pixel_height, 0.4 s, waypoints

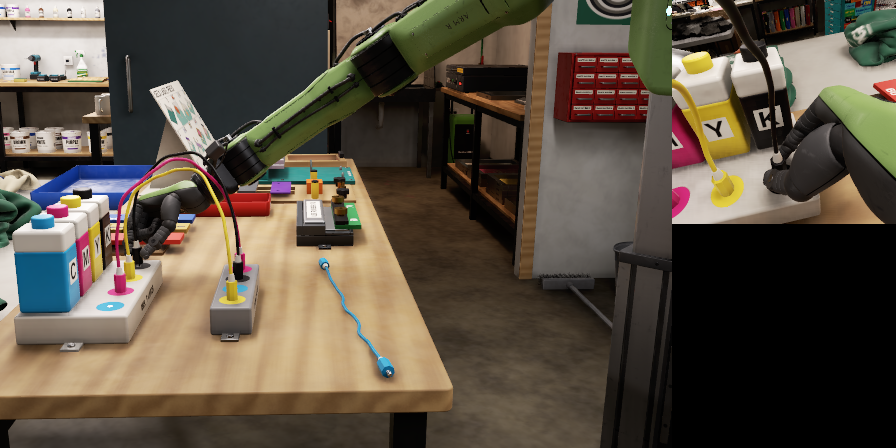R -307 324 1114, -28 74 -61, -92 -4 38, 7, tips 20 31 124, 16 62 126, 7 45 63, -10 43 56. Base. Camera 388, 0 24 97, 100 -1 0

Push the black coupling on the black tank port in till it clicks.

R137239083498496495501t498499500i500500500m500499505r500499504 B500500500
